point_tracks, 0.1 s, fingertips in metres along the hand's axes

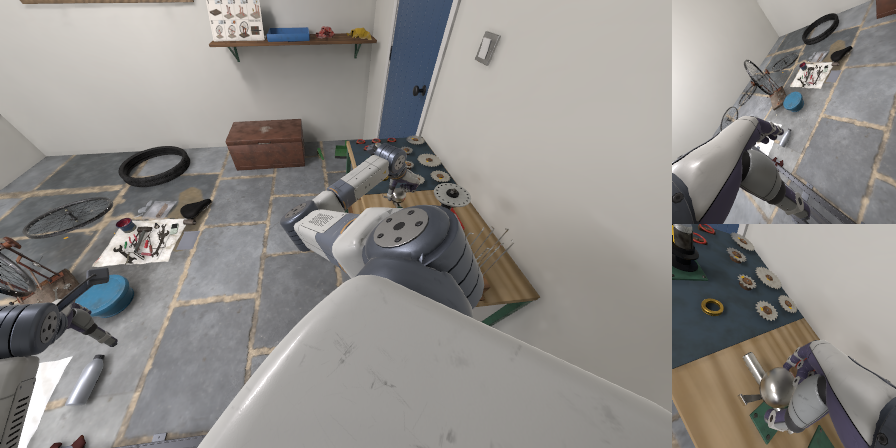R 235 -114 843, -1 66 75, 84 -40 37, 41, tips 15 8 124, 15 85 125, 6 43 73, -9 39 62, -22 39 56. L -526 227 491, 0 66 75, 88 36 -32, 96, tips 15 12 123, 21 -106 124, 4 -106 125, -13 -107 122, -28 -104 102. Base. Head -61 49. Camera 662, 0 -66 -75
0: (405.1, 165.6, 0.753)
1: (391.2, 195.7, 0.832)
2: (403.2, 189.9, 0.855)
3 thumb: (0.015, 0.008, 0.124)
4 index: (0.015, 0.085, 0.125)
5 middle: (0.006, 0.043, 0.073)
6 ring: (-0.009, 0.039, 0.062)
7 little: (-0.022, 0.039, 0.056)
10: (40.9, 305.5, 0.401)
11: (109.7, 340.5, 0.472)
12: (81.3, 313.6, 0.509)
13 thumb: (0.015, 0.012, 0.123)
14 index: (0.021, -0.106, 0.124)
15 middle: (0.004, -0.106, 0.125)
16 ring: (-0.013, -0.107, 0.122)
17 little: (-0.028, -0.104, 0.102)
base: (0.000, 0.000, 0.000)
head: (-1.068, 0.850)

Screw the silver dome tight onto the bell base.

0: (405.4, 165.5, 0.754)
1: (395.1, 196.9, 0.828)
2: (400.2, 188.9, 0.859)
3 thumb: (0.015, 0.013, 0.124)
4 index: (0.015, 0.080, 0.125)
5 middle: (0.006, 0.043, 0.074)
6 ring: (-0.010, 0.041, 0.066)
7 little: (-0.021, 0.039, 0.060)
10: (40.9, 305.3, 0.401)
11: (109.6, 340.4, 0.472)
12: (81.2, 313.4, 0.509)
head: (-1.067, 0.850)
